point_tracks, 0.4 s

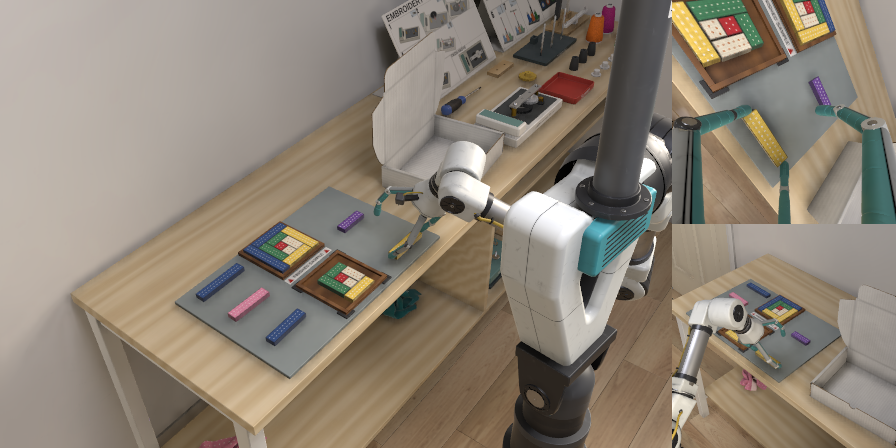R 137 18 1627, -38 45 81, 21 -81 54, 111, tips 0 -62 199, 52 30 200, -55 33 200. Base. Camera 1094, -6 -78 -63
0: (420.6, 206.2, 1.529)
1: (390.8, 255.2, 1.591)
2: (400.1, 207.6, 1.662)
3: (0.000, -0.062, 0.199)
4: (0.052, 0.030, 0.200)
5: (-0.055, 0.033, 0.200)
base: (0.000, 0.000, 0.000)

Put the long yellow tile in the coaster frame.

0: (411.4, 196.9, 1.511)
1: (388.0, 251.6, 1.556)
2: (375.0, 209.3, 1.622)
3: (0.000, -0.060, 0.199)
5: (-0.052, 0.030, 0.200)
